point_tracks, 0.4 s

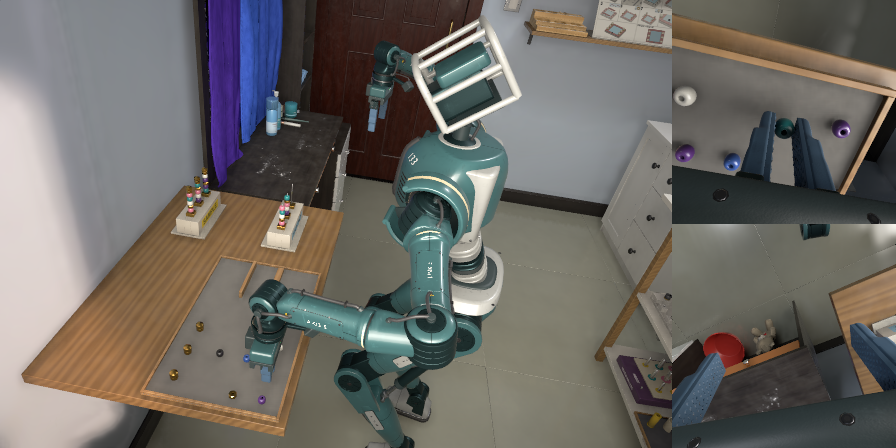R 130 -326 1520, -9 82 56, -34 51 -79, 110. L -143 312 1018, -9 82 57, -16 55 -82, 16. Base. Camera 883, 10 -82 -57
0: (381.7, 82.3, 1.453)
1: (381.5, 113.1, 1.572)
2: (370.2, 126.9, 1.469)
10: (268.0, 331.5, 0.949)
11: (264.9, 377.5, 1.003)
12: (269.6, 363.7, 1.033)
base: (0.000, 0.000, 0.000)

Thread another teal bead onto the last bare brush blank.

0: (381.8, 82.4, 1.453)
1: (381.5, 113.1, 1.572)
2: (370.3, 126.9, 1.469)
10: (272.9, 289.1, 0.996)
11: (270.1, 334.5, 1.051)
12: (274.0, 323.7, 1.078)
